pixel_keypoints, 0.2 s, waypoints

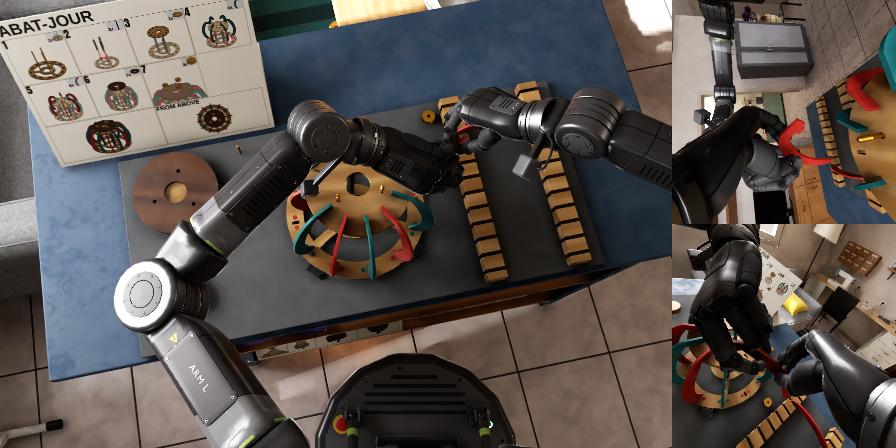R 188 -124 990, -27 35 90, -71 -70 6, 0, tips 15 39 124, 24 54 125, 6 54 125, -10 43 56, -22 41 51. L 157 -97 962, 60 -29 75, -67 -69 27, 21, tips 15 -29 124, 24 -65 125, 7 -65 125, -10 -40 66, -21 -39 60. Base. Camera 1165, -1 -27 -96

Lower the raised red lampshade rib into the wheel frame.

R656320500624386500615373500t502517494i498492497m500492496r501499500l501499501 L561431500595391499611414501t500496500i500504500m500505500r500500500l500500500 B500500500
